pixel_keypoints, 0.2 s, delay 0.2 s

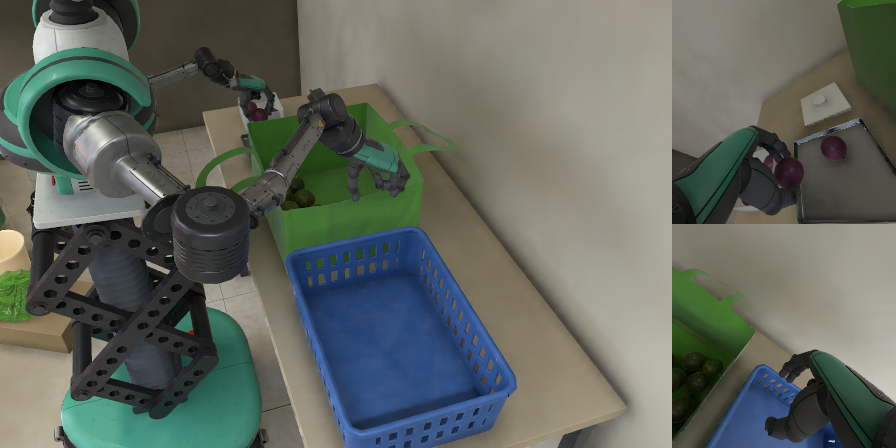R 73 -62 1155, 0 76 65, 96 -19 22, 58, tips 15 10 125, 24 83 125, 6 83 126, -10 41 66, -21 39 60. L -215 -308 1703, 8 72 69, -81 46 -37, 38, tips 15 -21 124, 23 -74 126, 7 -74 125, -10 -41 58, -21 -40 53. Base. Camera 990, 0 -75 -66

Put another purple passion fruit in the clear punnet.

R540370500517456499557444500t500500500i500499500m500501500r500500500l500500500 L418252542420312541430302540t500490498i499505499m500505499r499499498l500499498 B500500500
